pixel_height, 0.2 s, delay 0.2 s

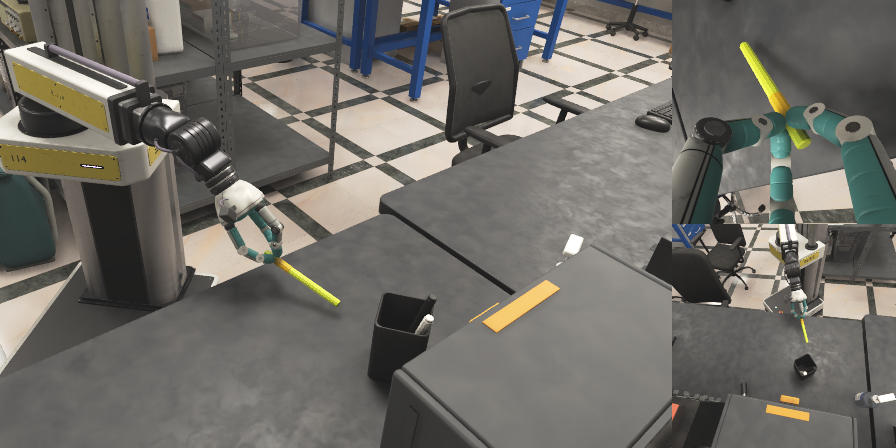R -74 665 841, 60 75 -30, -67 67 33, 4, tips 0 -7 143, 11 4 145, -11 3 145. Camera 746, 4 58 82, 100 -6 0

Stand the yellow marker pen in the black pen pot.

R273231128500500500496t500500500i492498496m508499496
